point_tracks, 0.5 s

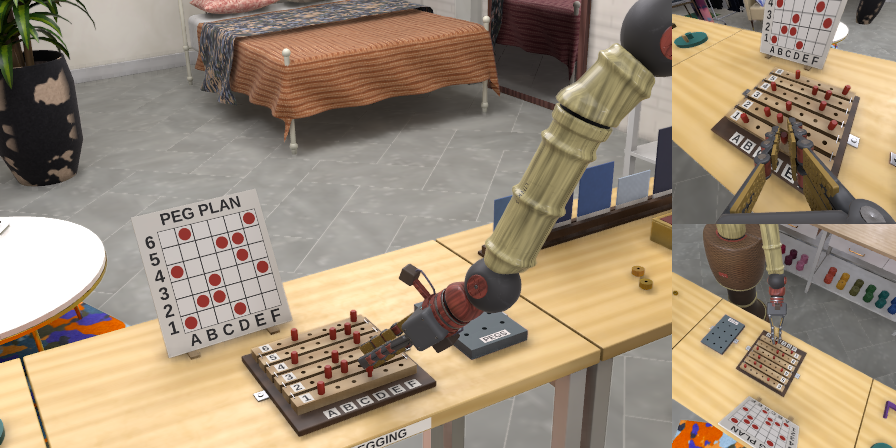R 60 221 1390, -61 48 63, 51 -38 78, 11. Camera 851, -5 -91 -41
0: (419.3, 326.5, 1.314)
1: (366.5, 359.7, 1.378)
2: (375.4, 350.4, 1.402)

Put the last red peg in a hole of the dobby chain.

0: (421.5, 329.9, 1.317)
1: (370.3, 361.3, 1.385)
2: (375.9, 355.3, 1.400)
